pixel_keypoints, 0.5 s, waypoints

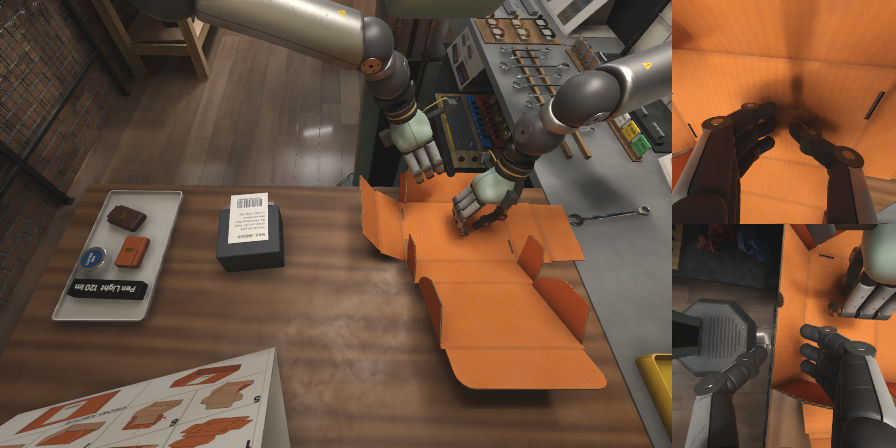R 198 -131 706, 47 55 69, 15 72 -68, 36, tips 0 -28 145, 23 26 147, 0 26 146, -23 26 146. L 300 -1 696, -17 65 74, 99 11 12, 15, tips 0 15 143, 23 -16 145, 0 -17 146, -23 -17 146. Base. Camera 612, 2 -52 -86

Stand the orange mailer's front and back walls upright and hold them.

R573360523586410514592430522t500500500i500500500m500500500r500501500 L662439508642501507624497506t500503502i500498501m500500500r500500500 B500500500
